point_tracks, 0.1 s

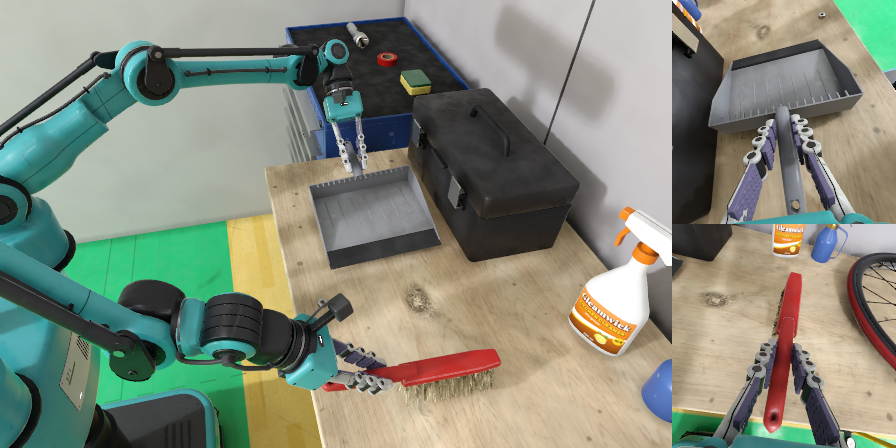R 59 222 721, 71 40 58, 21 67 -71, 21. L 46 -143 1147, 22 98 3, -97 22 -11, 22. Camera 758, 0 -73 -68
0: (315.6, 353.3, 0.651)
1: (371.1, 360.6, 0.736)
2: (378.6, 385.5, 0.706)
10: (343.5, 112.4, 1.144)
11: (346.0, 164.1, 1.145)
12: (363.1, 160.5, 1.149)

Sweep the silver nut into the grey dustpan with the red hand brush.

0: (277.1, 328.9, 0.677)
1: (337.6, 346.3, 0.751)
2: (339.9, 357.7, 0.737)
10: (337.8, 111.9, 1.132)
11: (341.1, 163.5, 1.133)
12: (349.6, 162.3, 1.134)
